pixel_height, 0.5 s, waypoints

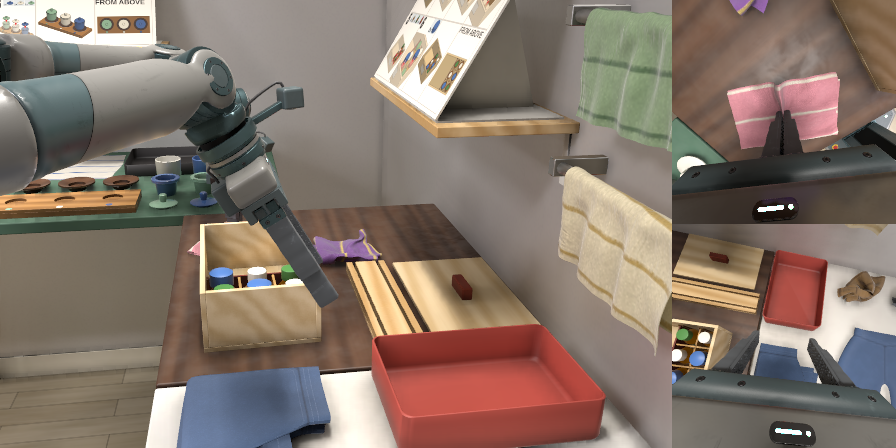R -22 340 733, 49 87 9, 19 0 -98, 90. L -209 511 1320, 0 100 0, -34 0 -94, 2. Base. Camera 532, 0 35 94, 100 0 0

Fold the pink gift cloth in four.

R316274191 L234209067501498501498 B500500500
